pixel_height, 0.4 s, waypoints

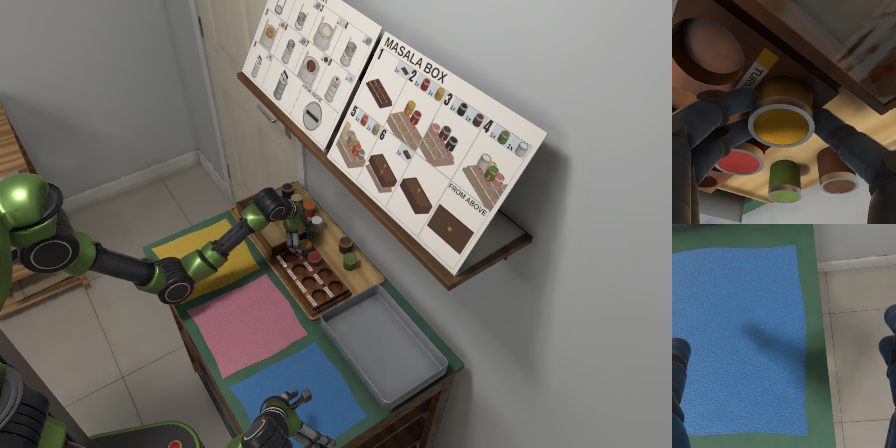R -65 1209 536, 48 82 31, 55 0 -84, 126, tips 0 -75 146, 12 74 147, -12 74 147. L -103 1287 1137, 25 96 -11, 41 0 91, 34, tips 0 26 145, 12 -26 146, -12 -26 147. Base. Camera 1343, 0 72 69, 100 0 0

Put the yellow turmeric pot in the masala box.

R309418133 L304243055500500500506t500504500i500496500m500496500
